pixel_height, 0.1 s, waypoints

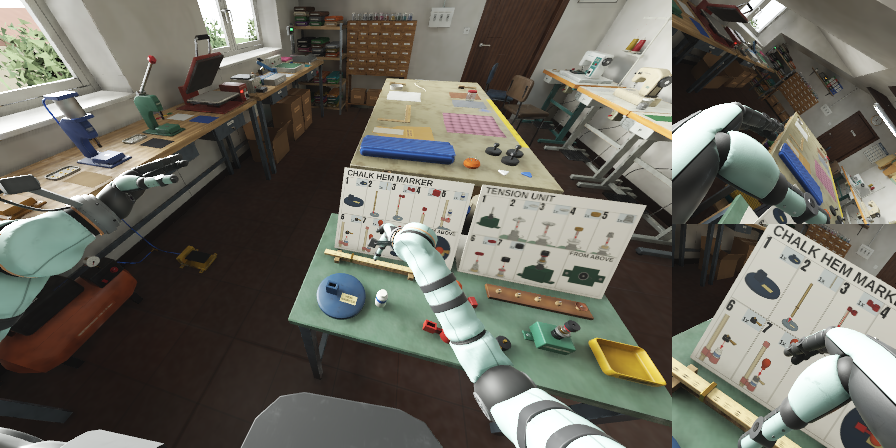R 124 514 445, -31 93 19, 23 -12 97, 81, tips 13 -10 103, 18 89 104, 3 90 105. L -286 204 353, 90 -13 42, 40 -13 -90, 81, tips 13 10 103, 18 -89 104, 3 -89 105. Base. Camera 667, 0 69 72, 100 1 0

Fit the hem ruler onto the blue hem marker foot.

R371245151490505506500t500500500i500500500m500500500 L174167463500500500500 B501501500
